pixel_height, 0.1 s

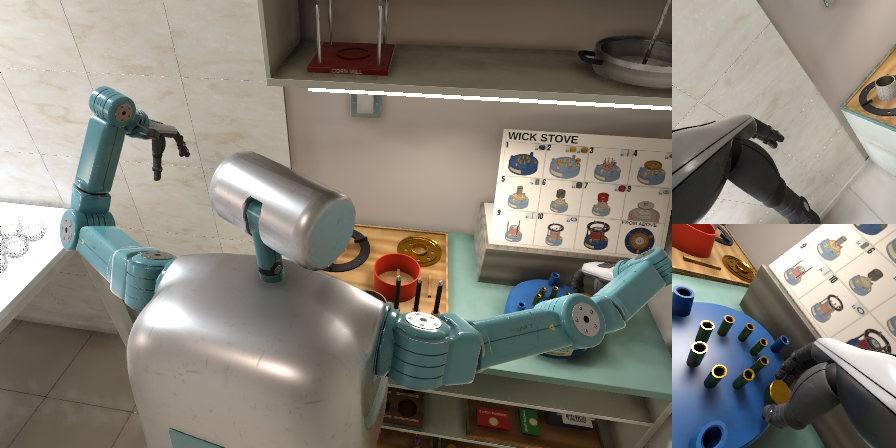R 599 856 768, 0 100 0, -20 0 98, 38, tips 16 20 125, 24 73 126, 7 73 126. L -425 583 988, 0 100 0, -32 0 -95, 96, tips 15 12 123, 21 -106 124, 4 -106 125. Base. Camera 940, -1 62 78, 100 2 0

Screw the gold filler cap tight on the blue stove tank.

R585297083501501500491t500505500i500494500m500494500 L170163357 B500500500
